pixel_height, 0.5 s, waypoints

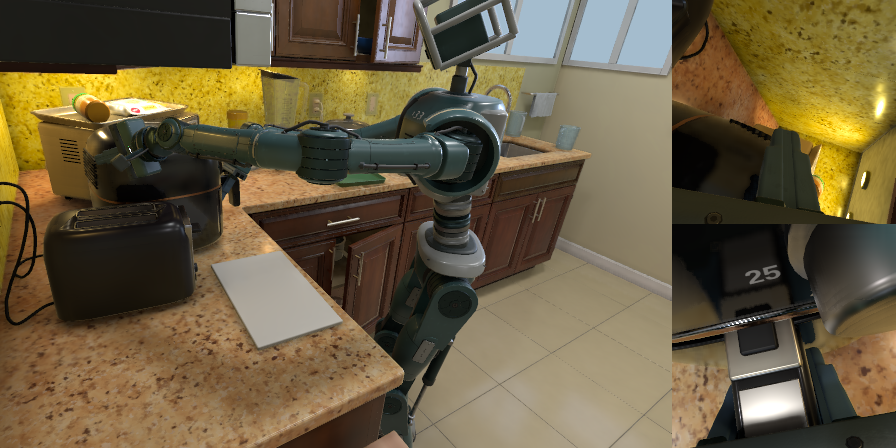R -317 448 1118, -43 82 -37, -64 0 77, 36. L -470 270 825, -89 36 29, -33 -93 16, 0. Base. Camera 549, 3 42 91, 100 -8 0

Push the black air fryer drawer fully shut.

R215193101500500500490 L101160265503499507500 B500500500
